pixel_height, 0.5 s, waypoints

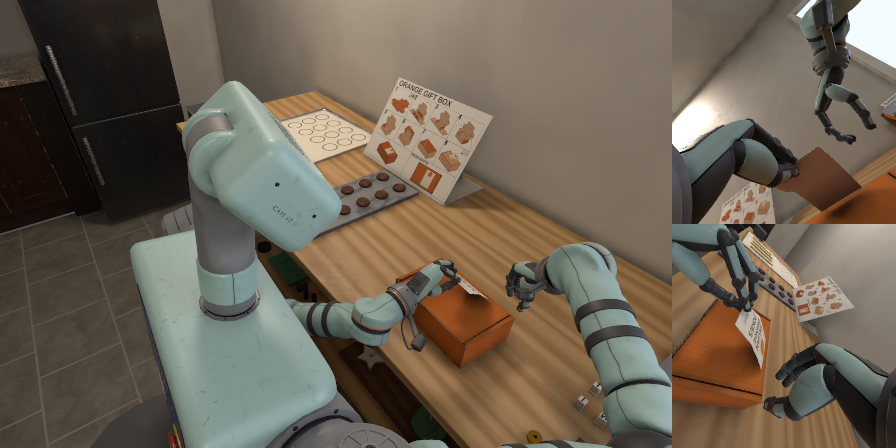R 353 613 561, 0 100 1, -6 -1 100, 25, tips 13 20 105, 18 58 105, 3 58 105. L 238 599 602, 77 46 44, -32 88 -35, 0, tips 13 -32 104, 18 -40 105, 4 -42 105. Base. Camera 757, 0 61 79, 100 0 0

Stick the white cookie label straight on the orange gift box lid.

R492290124500500500501t500500500i500500500m500500500 L445292128500500500501t501489496i499507497m500503498 B500499500
